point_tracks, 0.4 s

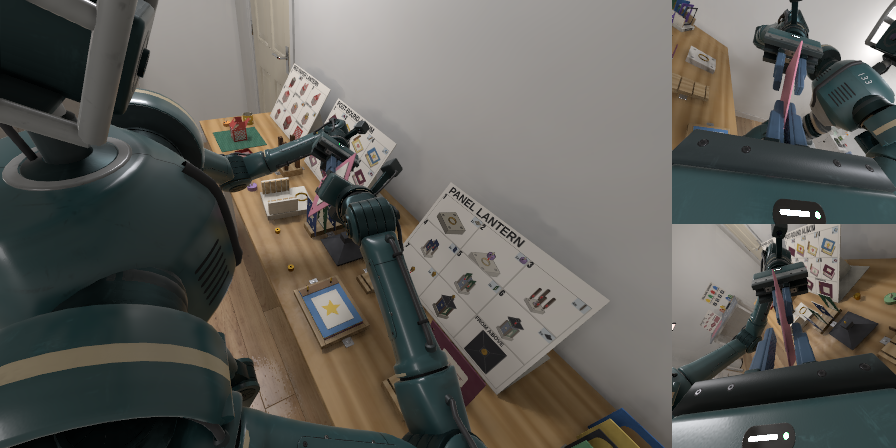R 4 -79 637, -22 -36 91, 82 44 37, 24. L -5 -103 690, -4 68 -73, -81 -45 -37, 4. Base. Camera 714, 7 -75 -66
0: (352.7, 201.7, 0.528)
1: (328.0, 178.8, 0.629)
2: (345.5, 189.3, 0.645)
10: (334.9, 149.1, 0.778)
11: (328.5, 173.7, 0.685)
12: (337.3, 179.2, 0.694)
base: (0.000, 0.000, 0.000)

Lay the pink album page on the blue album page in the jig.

0: (352.6, 201.9, 0.528)
1: (332.6, 181.6, 0.633)
2: (341.1, 186.7, 0.640)
10: (334.9, 149.1, 0.778)
11: (329.2, 174.2, 0.686)
12: (336.7, 178.8, 0.693)
